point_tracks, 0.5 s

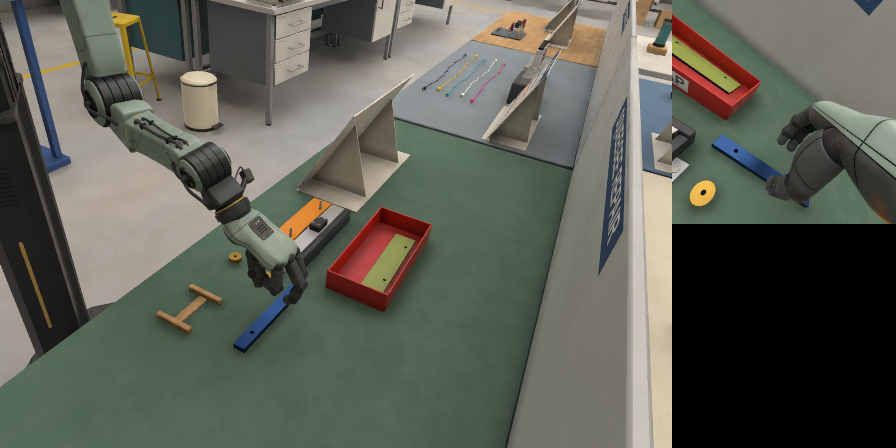R -117 120 921, -5 83 56, 88 30 -36, 54, tips 19 20 149, 31 92 150, 8 92 150, -13 49 80. Base. Camera 712, 10 -81 -57
0: (272.6, 234.7, 0.853)
1: (258.1, 279.0, 0.934)
2: (290.2, 292.2, 0.907)
3: (0.019, 0.020, 0.149)
4: (0.031, 0.092, 0.150)
5: (0.008, 0.092, 0.150)
6: (-0.013, 0.049, 0.080)
base: (0.000, 0.000, 0.000)

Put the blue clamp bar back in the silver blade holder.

0: (275.4, 241.5, 0.858)
1: (258.0, 283.2, 0.940)
2: (289.7, 298.1, 0.915)
5: (0.008, 0.092, 0.149)
6: (-0.013, 0.049, 0.079)
